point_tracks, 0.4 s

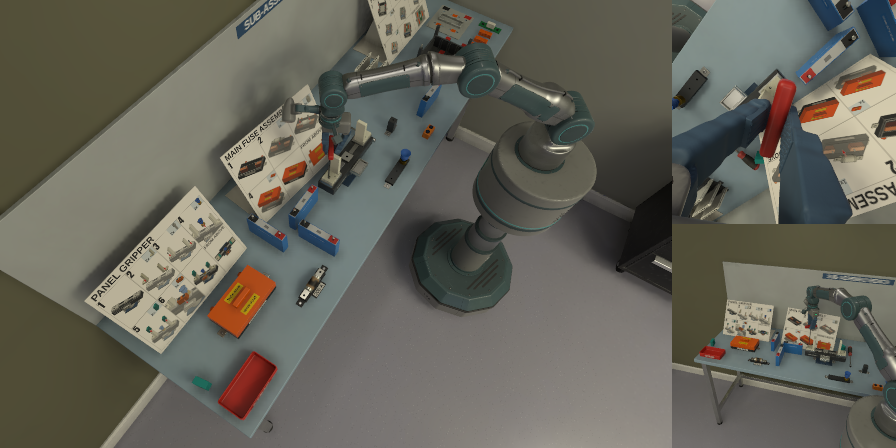R -25 -239 1336, -6 46 88, -100 -4 -5, 17. Base. Camera 1334, 6 -47 -88
0: (329.2, 122.0, 1.230)
1: (333.0, 147.8, 1.337)
2: (321.4, 147.3, 1.335)
base: (0.000, 0.000, 0.000)

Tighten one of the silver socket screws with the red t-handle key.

0: (330.7, 123.3, 1.228)
1: (330.2, 147.3, 1.337)
2: (326.5, 151.3, 1.329)
